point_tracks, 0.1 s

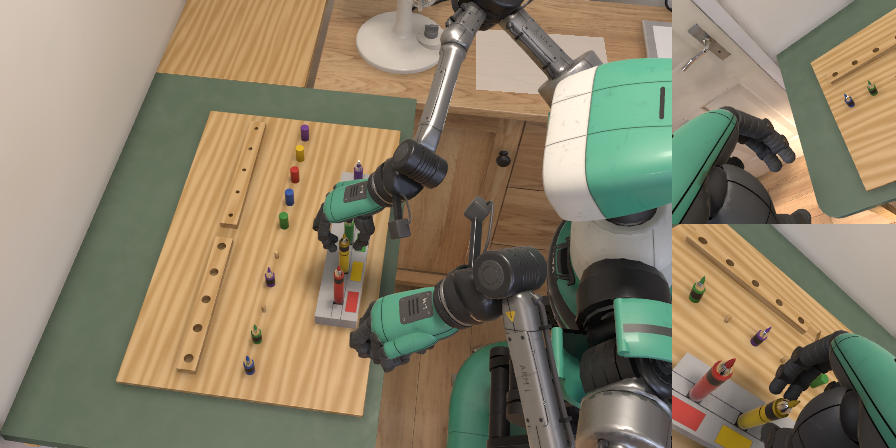R 15 31 1232, 0 60 80, -99 -11 8, 25, tips 15 27 125, 24 66 125, 6 67 126, -10 40 66, -22 39 59. L 76 152 938, 1 59 81, 100 0 -1, 42, tips 15 -18 124, 23 -75 125, 6 -75 125, -10 -40 66, -21 -39 59. Base. Camera 1121, 0 -60 -80
0: (344.9, 196.0, 1.136)
1: (357.9, 243.3, 1.231)
2: (330.8, 240.2, 1.234)
3: (0.015, 0.027, 0.125)
4: (0.024, 0.066, 0.125)
5: (0.006, 0.067, 0.126)
6: (-0.010, 0.040, 0.066)
7: (-0.022, 0.039, 0.059)
10: (402.2, 295.4, 0.842)
11: (420.8, 344.9, 0.938)
12: (371.3, 344.8, 0.939)
13: (0.015, -0.018, 0.124)
14: (0.023, -0.075, 0.125)
15: (0.006, -0.075, 0.125)
16: (-0.010, -0.040, 0.066)
17: (-0.021, -0.039, 0.059)
base: (0.000, 0.000, 0.000)

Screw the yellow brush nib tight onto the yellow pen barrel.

0: (344.2, 195.4, 1.137)
1: (356.6, 237.7, 1.238)
2: (330.6, 245.0, 1.229)
3: (0.015, 0.026, 0.125)
5: (0.006, 0.067, 0.125)
6: (-0.010, 0.041, 0.065)
7: (-0.021, 0.039, 0.058)
10: (402.2, 295.2, 0.842)
11: (420.8, 344.8, 0.938)
12: (371.3, 344.7, 0.939)
13: (0.015, -0.017, 0.124)
17: (-0.021, -0.040, 0.059)
